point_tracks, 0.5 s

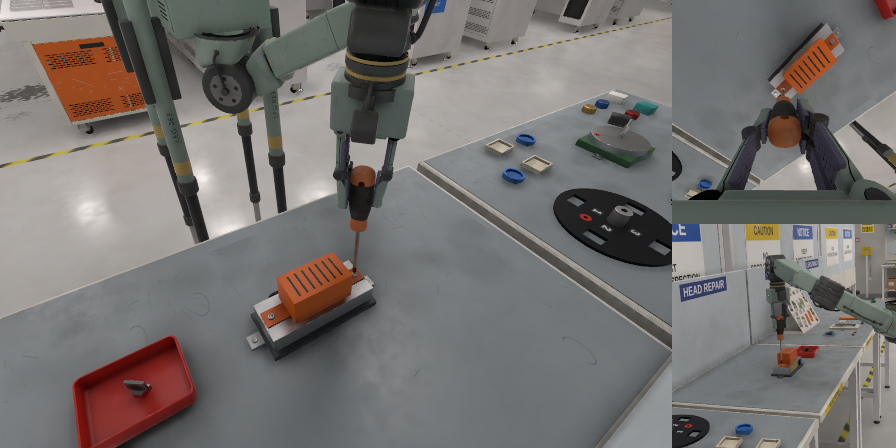R 34 -44 462, -4 74 67, -98 -16 11, 31. Base. Camera 499, 4 -74 -67
0: (370.9, 101.6, 0.381)
1: (380.0, 192.4, 0.459)
2: (342.0, 186.8, 0.465)
base: (0.000, 0.000, 0.000)

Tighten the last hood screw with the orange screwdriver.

0: (374.2, 102.1, 0.380)
1: (367.2, 186.7, 0.467)
2: (360.0, 194.1, 0.454)
